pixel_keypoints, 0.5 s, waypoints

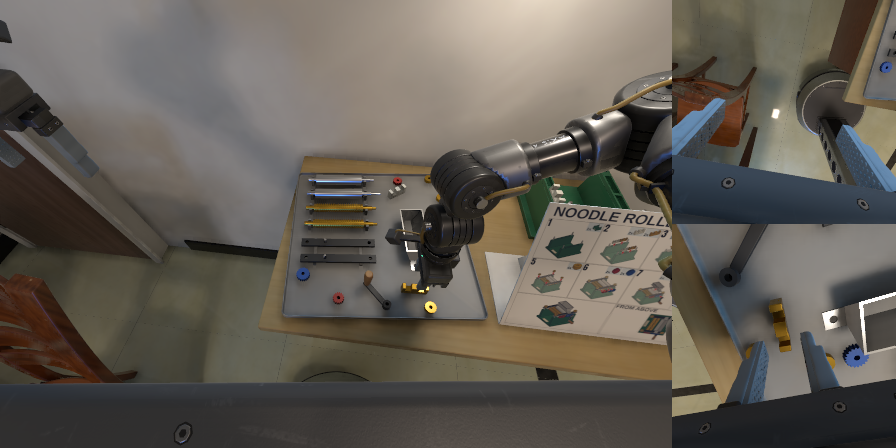R 191 118 637, 0 56 83, 6 -82 56, 33. L -402 -87 396, 0 57 82, 99 14 -10, 110. Base. Head 0 56. Camera 673, 0 -57 -82

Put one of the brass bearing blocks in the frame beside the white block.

R591559576579608565577577563 L130277499256413499174397499
